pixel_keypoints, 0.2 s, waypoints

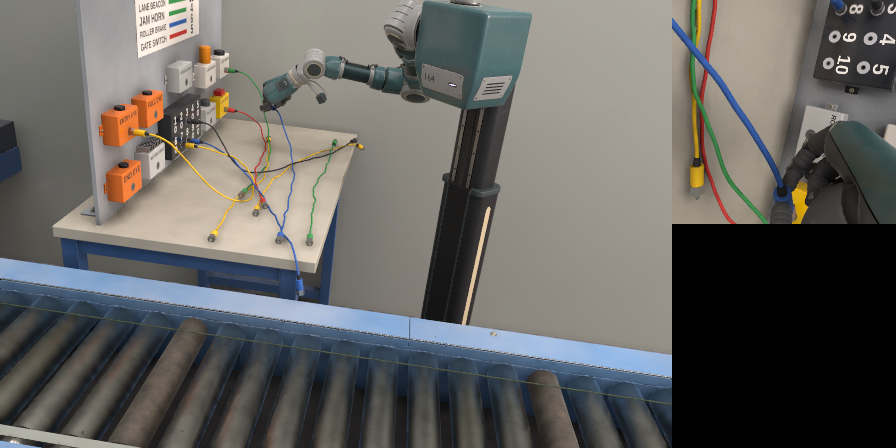R -207 -373 1925, -32 29 90, -83 37 -41, 3, tips 18 35 107, 18 60 109, 6 45 63, -10 43 56, -22 42 51. Base. Camera 1486, 9 -90 -43

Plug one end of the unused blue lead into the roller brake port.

R438296496428323493425325494t504529477i507470474m500500501r500500500l500500500 B500500500
